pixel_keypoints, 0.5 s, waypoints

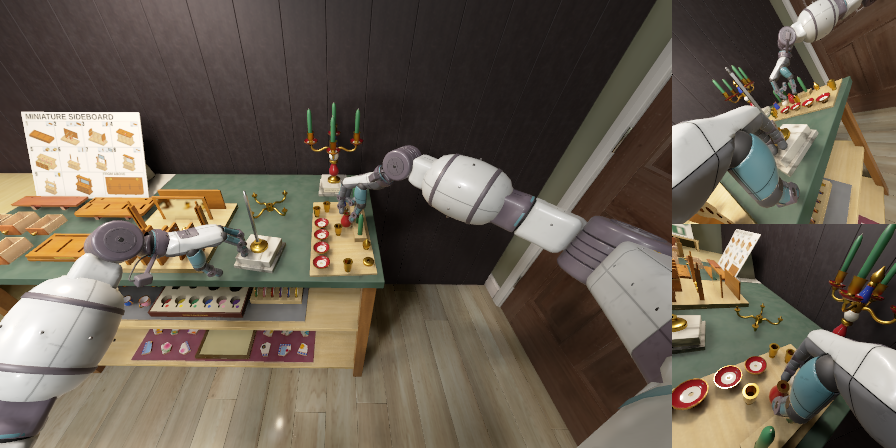R 38 -37 837, -24 83 50, -61 -53 59, 15, tips 22 33 153, 23 83 155, 8 54 93. L -294 102 694, 24 58 78, -69 66 -28, 61, tips 22 -17 153, 30 -99 155, 6 -99 154. Base. Head -24 40. Camera 564, 0 -77 -64

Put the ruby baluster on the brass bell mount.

R521433501513485505508479497t499509500i500493500m501500500 L366519506384569506404541503t500501500i500500500m500503501 B501500500
